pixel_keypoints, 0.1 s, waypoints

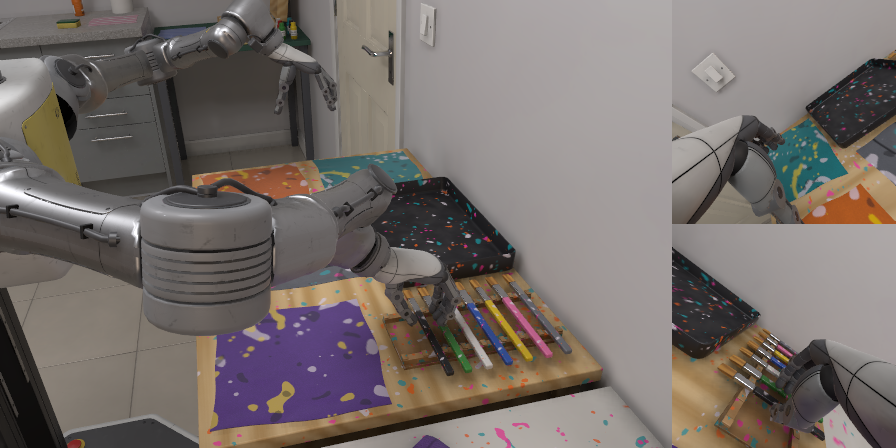R 136 139 913, 21 83 51, 95 -29 7, 22, tips 15 32 134, 25 70 135, 7 70 135, -11 71 132. L -70 -265 1326, 4 87 49, -97 14 -18, 104, tips 9 10 133, 25 -112 135, 7 -113 135, -11 -113 131. Base. Camera 1427, -4 -87 -49

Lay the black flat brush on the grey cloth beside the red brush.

R574541501575639502597629501t500500501i500499500m500500500r500500500 L465245501441329501495320501 B500500500
